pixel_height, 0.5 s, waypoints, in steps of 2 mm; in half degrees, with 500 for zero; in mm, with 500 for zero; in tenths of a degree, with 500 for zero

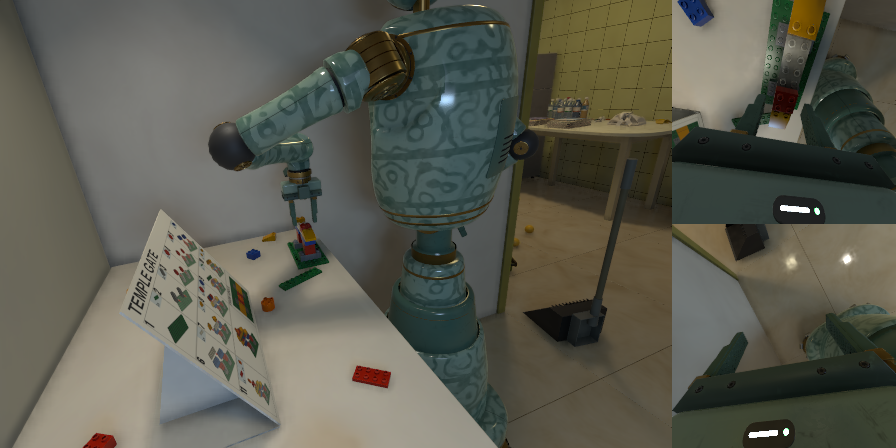R 416 508 1178, 45 89 6, 8 3 -100, 110. L -122 352 950, -1 100 0, 95 1 30, 51. Base. Camera 1240, -3 37 93, 100 8 0

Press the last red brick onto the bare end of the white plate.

R456226366 L284202483500500500499 B500500500
